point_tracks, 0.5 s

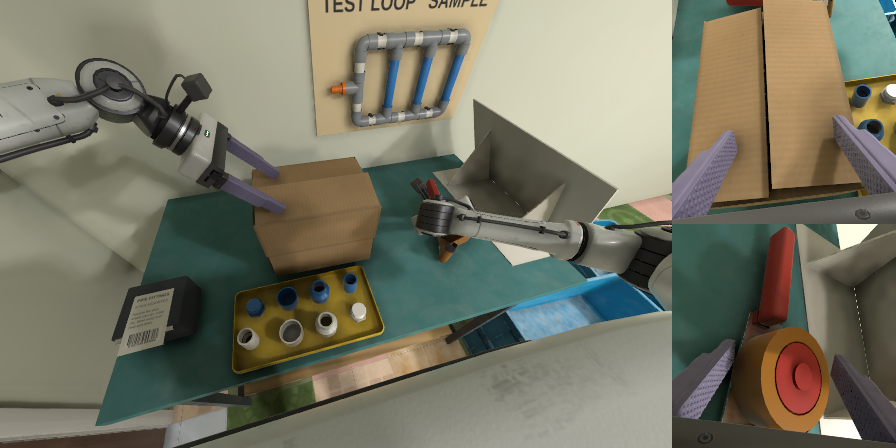R 326 -24 649, 53 -4 85, 78 -38 -50, 100. L -129 -74 469, 61 36 70, 25 75 -61, 100. Base. Head -14 50. Camera 1338, 0 -64 -77
0: (442.3, 215.3, 0.548)
1: (427.0, 222.6, 0.679)
2: (469.8, 206.1, 0.619)
10: (217.3, 154.5, 0.385)
11: (276.2, 207.9, 0.433)
12: (271.4, 170.1, 0.506)
base: (0.000, 0.000, 0.000)
head: (-0.245, 0.874)

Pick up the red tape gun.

0: (457.0, 190.1, 0.525)
1: (432.5, 201.1, 0.651)
2: (464.3, 194.4, 0.627)
10: (219.0, 157.5, 0.390)
11: (276.9, 210.1, 0.438)
12: (272.0, 172.5, 0.510)
